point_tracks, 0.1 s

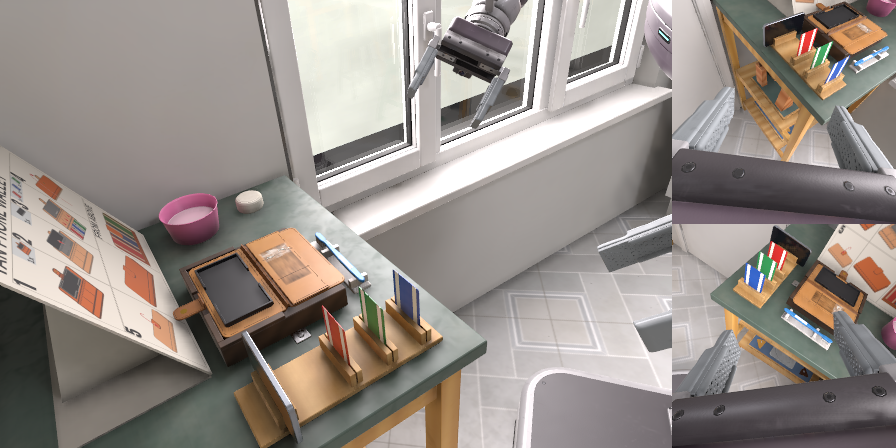R 163 -180 689, -47 86 -18, -88 -46 10, 94. L 259 57 405, -79 42 44, 19 -52 83, 94. Base. Camera 499, -12 -82 -56
0: (478.8, 37.1, 0.711)
1: (480.4, 118.2, 0.683)
2: (410.4, 84.8, 0.695)
10: (804.6, 232.4, 0.352)
11: (613.2, 251.2, 0.452)
12: (658.8, 336.2, 0.357)
base: (0.000, 0.000, 0.000)

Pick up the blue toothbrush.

0: (478.1, 37.4, 0.711)
1: (479.7, 118.4, 0.684)
2: (409.8, 85.1, 0.696)
10: (802.7, 232.4, 0.352)
11: (611.9, 251.3, 0.453)
12: (657.2, 336.1, 0.358)
base: (0.053, -0.026, 0.102)
